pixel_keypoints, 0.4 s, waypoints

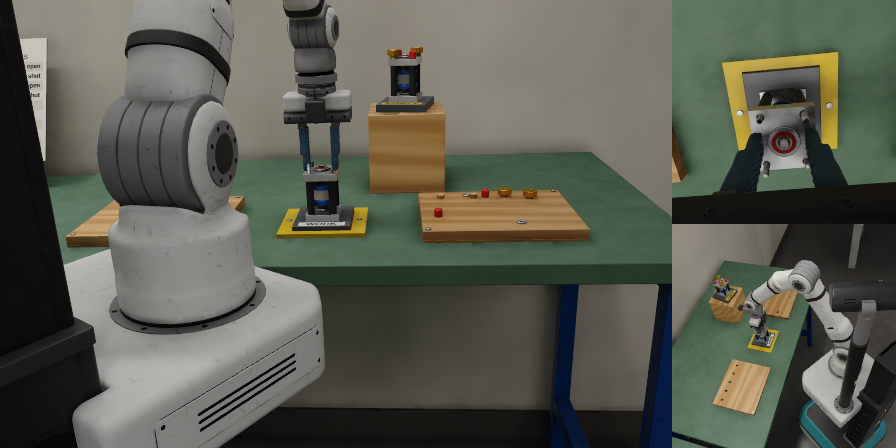R -26 -106 1138, 5 94 33, 100 -2 -9, 38. Base. Camera 383, -4 -94 -33

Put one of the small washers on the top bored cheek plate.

R481294497470400497500399498 B500500500
